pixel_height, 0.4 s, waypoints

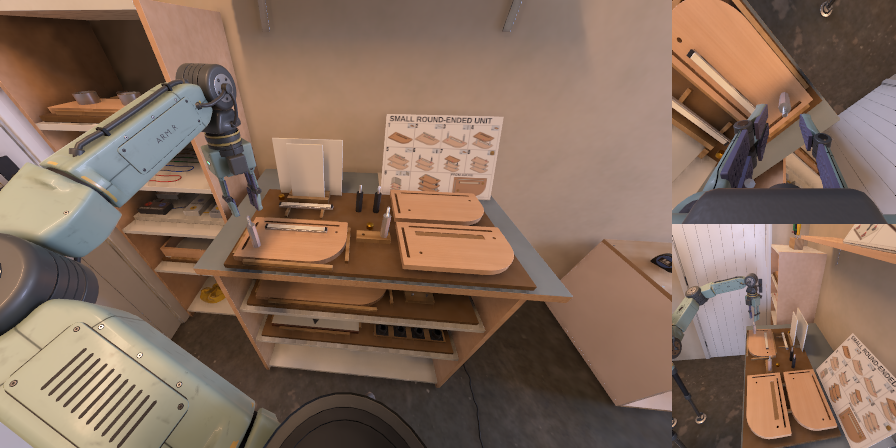R -221 312 447, 0 100 0, -74 0 -67, 40. Base. Head 5 40. Camera 488, 0 64 77, 100 0 0

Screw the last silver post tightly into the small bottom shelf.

R269198186500447500500 B500500500
